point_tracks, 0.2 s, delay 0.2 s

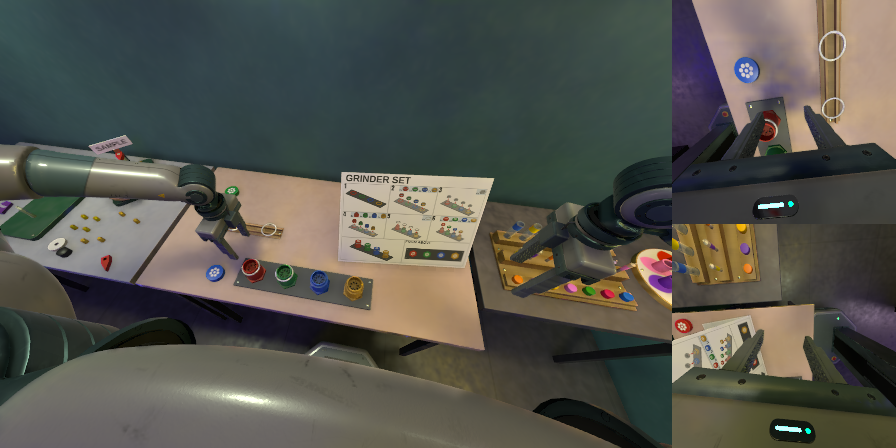R 403 110 491, 0 57 82, -38 76 -53, 74. L -303 64 702, 1 57 82, 19 -80 56, 74. Base. Head 10 55. Camera 1517, 0 -57 -82
0: (565.1, 246.4, 0.393)
1: (517.8, 255.2, 0.516)
2: (520.3, 293.0, 0.466)
10: (222.4, 221.0, 0.604)
11: (244.6, 230.9, 0.729)
12: (231.7, 256.6, 0.676)
base: (0.000, 0.000, 0.000)
head: (0.175, 0.959)

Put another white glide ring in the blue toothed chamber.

0: (564.8, 246.2, 0.393)
1: (517.7, 255.1, 0.516)
2: (520.2, 292.9, 0.466)
10: (217.0, 203.5, 0.678)
11: (237.9, 215.2, 0.803)
12: (225.8, 237.2, 0.750)
